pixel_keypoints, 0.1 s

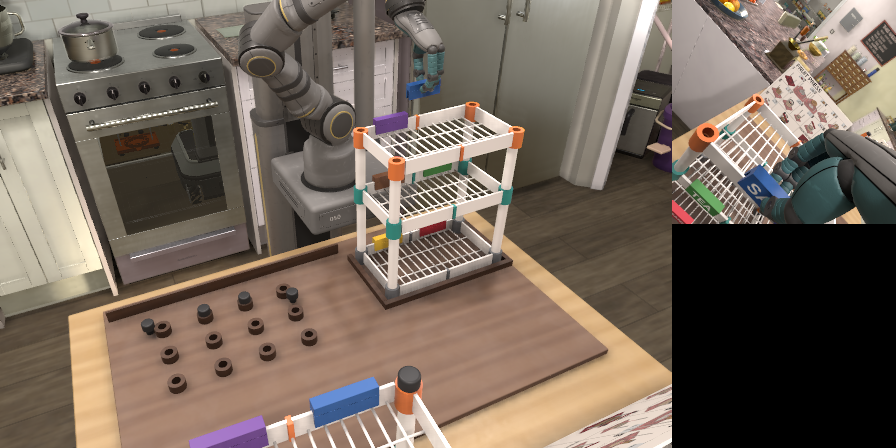R 149 -235 912, 3 82 58, 42 52 -75, 7, tips 13 27 104, 20 47 105, 5 47 106. Base. Camera 663, -3 -82 -57

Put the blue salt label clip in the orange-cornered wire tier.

R611192504602299501609305507t501512496i499493497m500494498
